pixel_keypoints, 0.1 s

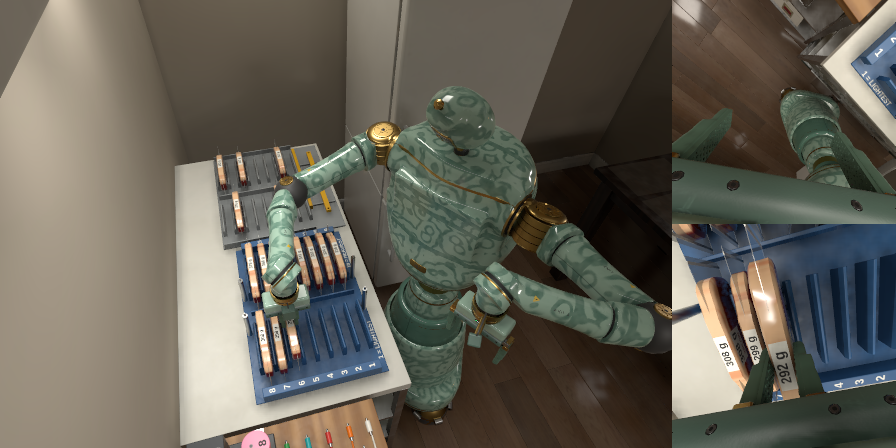R -122 255 1142, 1 69 73, 97 -19 17, 22. L 308 261 974, 0 69 73, -71 -51 48, 110. Base. Camera 1131, 0 -69 -72

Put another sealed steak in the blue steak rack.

R449605503446646503460641502 L649629500 B500500500
